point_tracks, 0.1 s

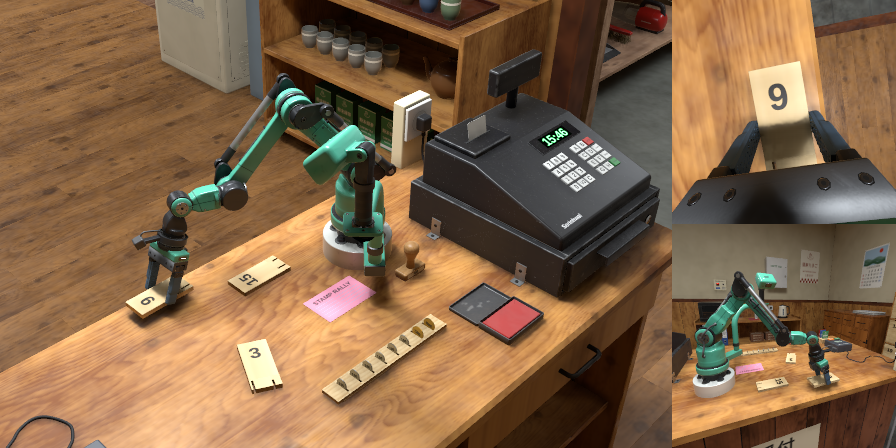R -334 126 1723, -25 91 32, -72 -40 57, 53. Camera 1123, 0 -82 -57
0: (172.2, 232.1, 1.684)
1: (171.7, 297.8, 1.702)
2: (148.4, 280.9, 1.744)

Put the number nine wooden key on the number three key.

0: (181.0, 224.9, 1.654)
1: (183.6, 291.1, 1.673)
2: (158.3, 279.3, 1.702)
